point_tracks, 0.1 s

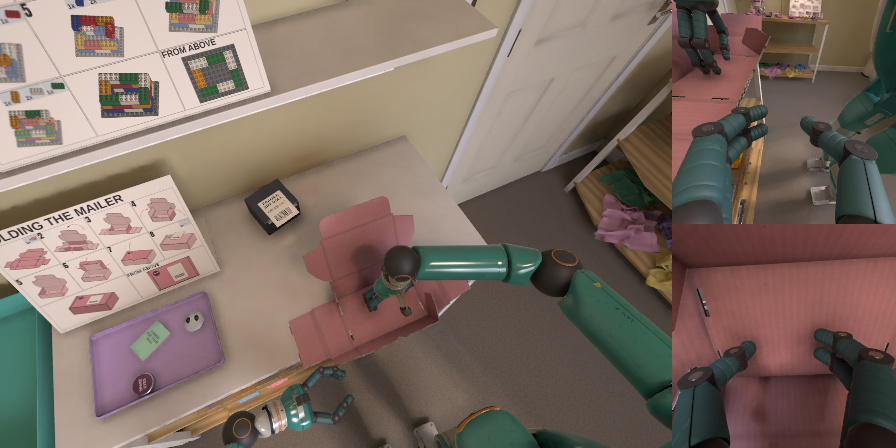R 134 194 890, 1 49 87, -92 34 -18, 64, tips 0 -40 145, 12 41 146, -12 41 146. L 15 379 779, 87 -15 46, 38 80 -46, 35, tips 0 27 145, 12 -26 147, -12 -26 146. Base. Camera 891, -1 -49 -87
0: (392.1, 281.0, 0.786)
1: (399.9, 290.5, 0.898)
2: (371.4, 302.6, 0.882)
3: (0.000, -0.040, 0.145)
4: (0.012, 0.041, 0.146)
5: (-0.012, 0.041, 0.146)
10: (293.2, 407.3, 0.723)
11: (346.3, 399.0, 0.766)
12: (337.0, 374.4, 0.792)
13: (0.000, 0.027, 0.145)
14: (0.012, -0.026, 0.147)
15: (-0.012, -0.026, 0.146)
base: (0.000, 0.000, 0.000)

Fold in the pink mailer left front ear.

0: (392.5, 282.4, 0.796)
1: (400.4, 291.9, 0.908)
2: (372.8, 303.5, 0.893)
3: (0.000, -0.040, 0.146)
4: (0.012, 0.039, 0.146)
5: (-0.012, 0.039, 0.146)
10: (293.6, 406.6, 0.726)
11: (346.4, 398.3, 0.768)
12: (337.2, 374.0, 0.794)
14: (0.012, -0.025, 0.147)
